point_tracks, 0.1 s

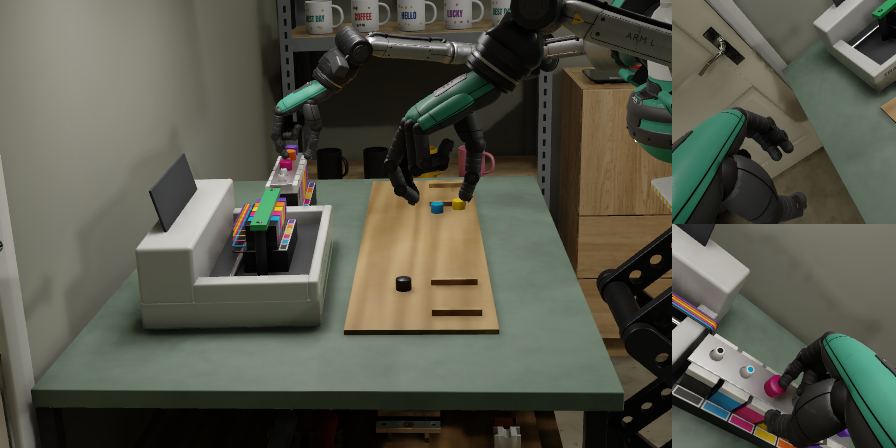R -74 -131 1763, 0 96 28, -100 -2 6, 15, tips 15 25 124, 15 66 124, 6 44 73, -10 40 66, -21 39 60. L 114 -38 1065, 4 96 29, 99 -1 -10, 43, tips 15 -18 125, 24 -76 125, 6 -76 125, -10 -40 66, -21 -39 59. Base. Camera 528, -4 -96 -29
0: (294.2, 86.6, 1.729)
1: (304.3, 151.9, 1.762)
2: (285.4, 151.6, 1.764)
3: (0.015, 0.025, 0.124)
4: (0.015, 0.066, 0.124)
5: (0.006, 0.044, 0.073)
6: (-0.010, 0.040, 0.066)
7: (-0.021, 0.039, 0.060)
10: (436.5, 81.1, 1.030)
11: (466.3, 188.2, 1.062)
12: (409.6, 189.3, 1.069)
13: (0.015, -0.018, 0.125)
14: (0.024, -0.076, 0.125)
15: (0.006, -0.076, 0.125)
16: (-0.010, -0.040, 0.066)
17: (-0.021, -0.039, 0.059)
base: (0.000, 0.000, 0.000)

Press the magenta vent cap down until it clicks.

0: (293.0, 96.3, 1.734)
1: (308.0, 160.8, 1.767)
2: (284.5, 161.3, 1.770)
3: (0.015, 0.020, 0.124)
4: (0.015, 0.078, 0.126)
5: (0.006, 0.044, 0.074)
6: (-0.010, 0.040, 0.065)
7: (-0.021, 0.040, 0.059)
10: (432.4, 81.3, 1.032)
11: (462.5, 188.2, 1.064)
12: (406.1, 189.4, 1.070)
14: (0.023, -0.075, 0.125)
